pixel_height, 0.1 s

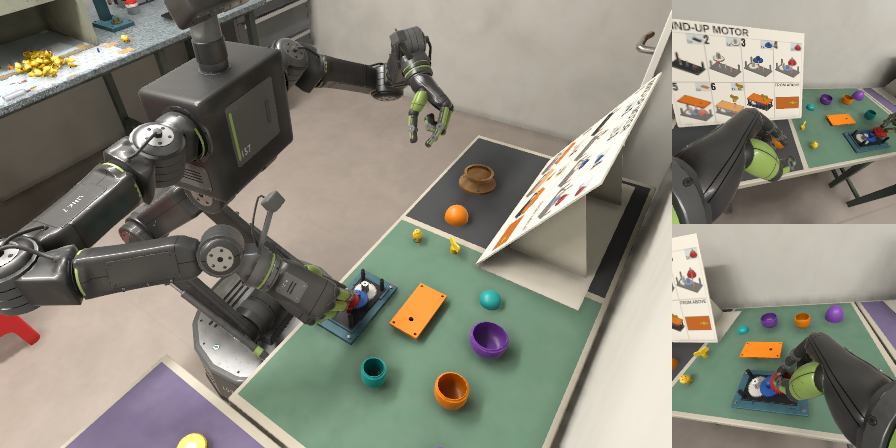R -22 609 505, 50 73 46, 68 0 -74, 0, tips 15 37 124, 17 54 125, 6 44 65, -10 42 59, -22 41 53. L 149 529 845, -36 73 -58, -85 1 53, 8, tips 15 -31 124, 15 -64 126, 6 -44 74, -10 -40 66, -22 -39 60. Camera 683, -4 67 74, 100 6 0

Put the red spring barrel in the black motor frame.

R345293069501500500500t501506498i501493498m500500500r500500500l500500500 L421138153500500500501t500500500i500500500m500500500r500500499l500500500
